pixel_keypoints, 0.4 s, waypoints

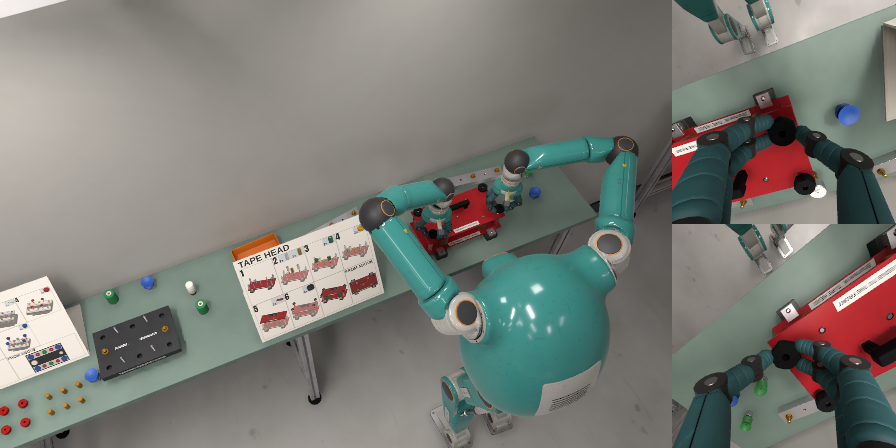R 540 -55 1993, 3 55 84, -98 -13 12, 22, tips 0 -20 144, 12 20 146, -12 20 146. L 310 28 1949, 2 54 84, -100 2 1, 22, tips 0 20 145, 12 -19 146, -12 -19 146. Base. Camera 2639, -4 -55 -83

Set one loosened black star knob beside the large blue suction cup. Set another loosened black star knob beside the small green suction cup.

R672429484669466484661461486t500517493i500485495m500487495 L600477494592508495600508494t500482492i500514495m500514495 B500500500
